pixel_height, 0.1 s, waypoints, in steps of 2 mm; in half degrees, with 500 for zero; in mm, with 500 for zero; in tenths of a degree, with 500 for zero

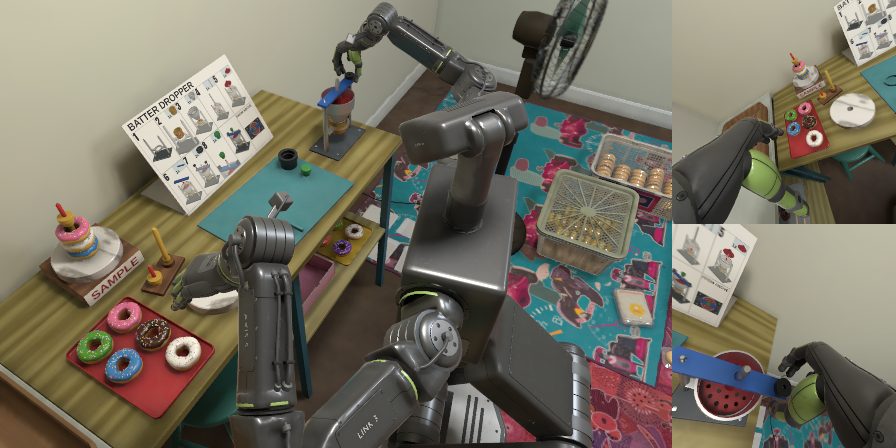R 25 789 1319, -1 100 0, -71 0 70, 45, tips 15 17 124, 23 77 125, 4 77 126, -10 41 60, -22 40 56. L -194 676 453, 0 100 0, 95 0 -30, 96, tips 15 12 123, 21 -106 124, 4 -106 125, -13 -107 122, -28 -104 102. Base. Camera 1791, -1 74 67, 100 1 0

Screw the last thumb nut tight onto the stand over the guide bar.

R347070506500499500506t500496500i501503500m501503499r500500504l500500502 L222299558500500500500 B500500500
